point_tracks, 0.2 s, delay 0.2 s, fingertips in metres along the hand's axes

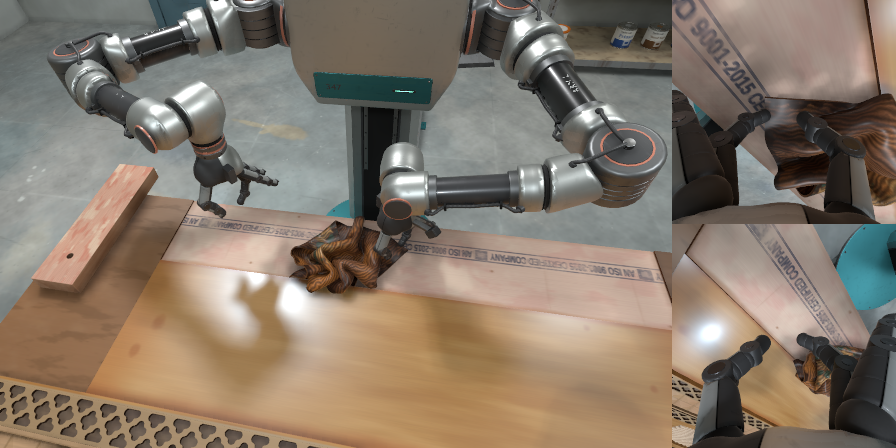R -220 -41 880, 5 65 76, 72 -55 42, 30, tips 0 -25 145, 23 101 131, 0 22 146, -23 101 131. L 132 51 938, 5 65 76, -72 55 -43, 29, tips 0 24 144, 23 -102 130, 0 -23 146, -23 -102 130. Base. Camera 1456, -6 -65 -76
0: (214.3, 159.6, 0.789)
1: (219.9, 209.6, 0.870)
2: (239.5, 197.1, 0.890)
3 thumb: (0.000, -0.025, 0.145)
4 index: (0.023, 0.101, 0.131)
5 middle: (0.000, 0.022, 0.146)
6 ring: (-0.023, 0.101, 0.131)
10: (397.2, 209.8, 0.847)
11: (386.7, 252.5, 0.927)
12: (401.2, 239.7, 0.948)
13 thumb: (0.000, 0.024, 0.144)
14 index: (0.023, -0.102, 0.130)
15 middle: (0.000, -0.023, 0.146)
16 ring: (-0.023, -0.102, 0.130)
base: (0.000, 0.000, 0.000)

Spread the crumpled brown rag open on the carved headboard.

0: (214.2, 160.2, 0.789)
1: (219.8, 210.1, 0.869)
2: (239.5, 197.5, 0.890)
3 thumb: (0.000, -0.025, 0.144)
4 index: (0.023, 0.103, 0.129)
5 middle: (0.000, 0.023, 0.146)
6 ring: (-0.023, 0.103, 0.129)
10: (397.2, 210.4, 0.848)
11: (388.1, 251.6, 0.931)
12: (399.8, 241.2, 0.948)
13 thumb: (0.000, 0.018, 0.145)
14 index: (0.023, -0.103, 0.129)
15 middle: (0.000, -0.017, 0.146)
16 ring: (-0.023, -0.103, 0.129)
